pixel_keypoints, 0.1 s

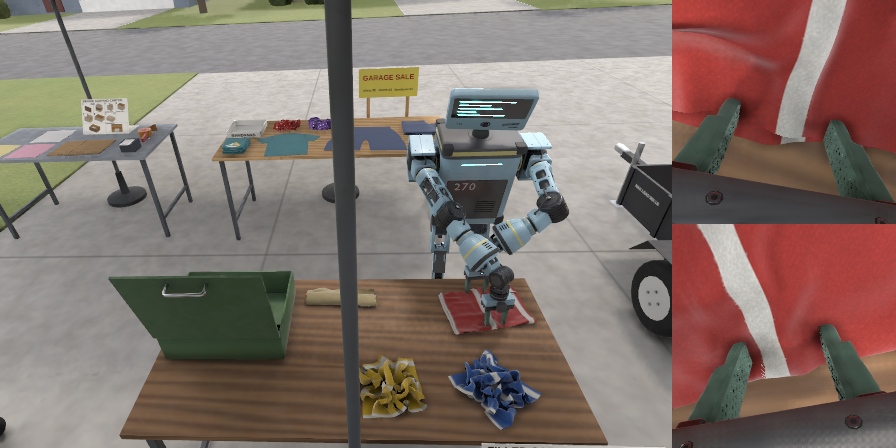R 628 385 1614, 6 90 43, 100 -7 3, 55. L 606 283 1768, 4 85 53, -100 8 -4, 67. Base. Camera 1265, -5 -83 -56

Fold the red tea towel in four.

R660607502648646502664643502 L642564501629598501646596501
